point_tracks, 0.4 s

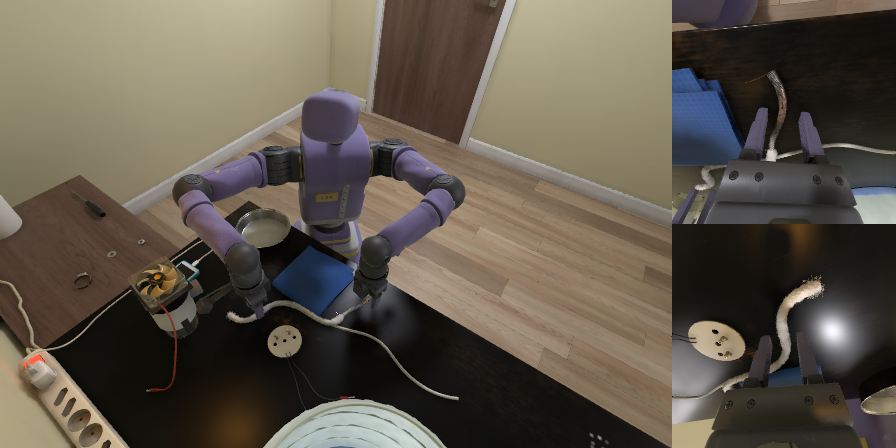R -186 192 812, -3 69 72, -66 -56 50, 29. L 77 179 858, -3 69 72, 67 55 -50, 36. Camera 758, 3 -70 -72
0: (246.2, 276.1, 0.726)
1: (259.8, 313.9, 0.800)
2: (248.2, 299.5, 0.825)
10: (371.9, 267.2, 0.771)
11: (375.0, 304.7, 0.844)
12: (358.5, 289.6, 0.872)

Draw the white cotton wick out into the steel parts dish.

0: (247.7, 281.8, 0.742)
1: (261.2, 318.4, 0.816)
2: (249.8, 304.2, 0.841)
10: (371.2, 269.0, 0.777)
11: (368.9, 301.3, 0.858)
12: (363.1, 295.9, 0.868)
